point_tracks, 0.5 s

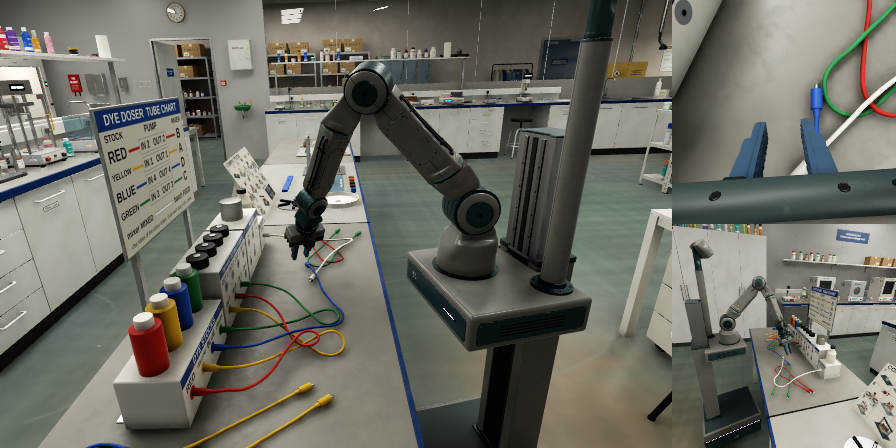R -113 95 1244, -20 70 69, 87 -19 45, 31. Base. Camera 599, -3 -94 -35
0: (305.0, 226.8, 1.161)
1: (291.8, 255.0, 1.232)
2: (306.5, 251.4, 1.255)
base: (0.000, 0.000, 0.000)

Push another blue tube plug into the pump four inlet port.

0: (309.6, 226.3, 1.215)
1: (298.5, 252.6, 1.291)
2: (313.2, 249.9, 1.308)
